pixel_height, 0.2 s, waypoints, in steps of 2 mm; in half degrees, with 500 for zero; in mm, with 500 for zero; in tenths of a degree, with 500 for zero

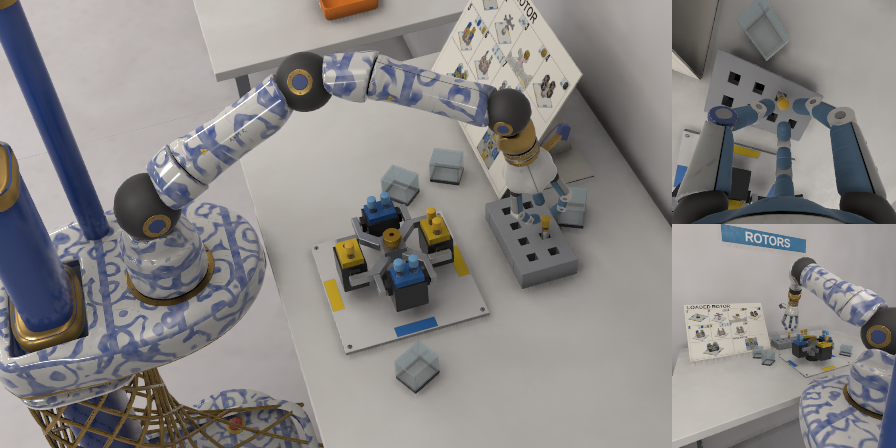R 212 1345 1257, 26 96 6, 17 2 -99, 25, tips 0 -21 146, 18 10 147, -18 10 147. Base. Camera 2358, -8 73 68, 99 11 0

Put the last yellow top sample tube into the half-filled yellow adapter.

R544216494501499499488t500506501i494496500m507496500 B500500500
